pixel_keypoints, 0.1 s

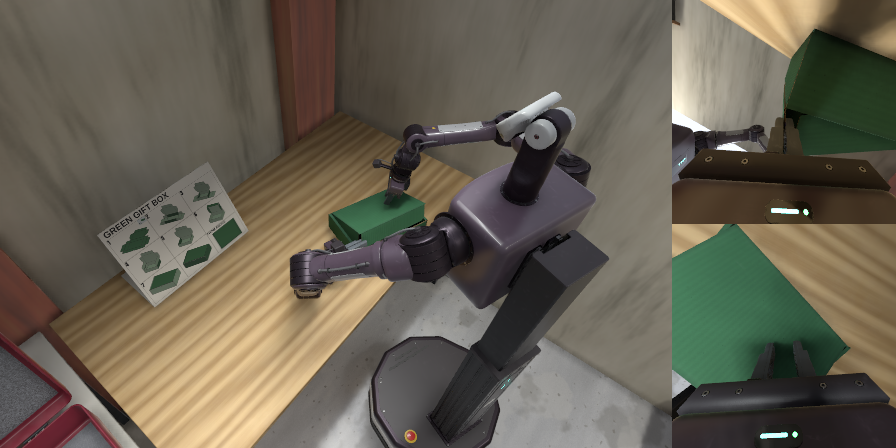R 188 -94 1587, -22 56 80, 16 -79 59, 26. L 90 64 1484, 86 -38 33, -50 -51 70, 2. Base. Camera 2073, 1 -64 -77

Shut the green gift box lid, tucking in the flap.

R561429502550470499551453503 L495549503525526500526529505
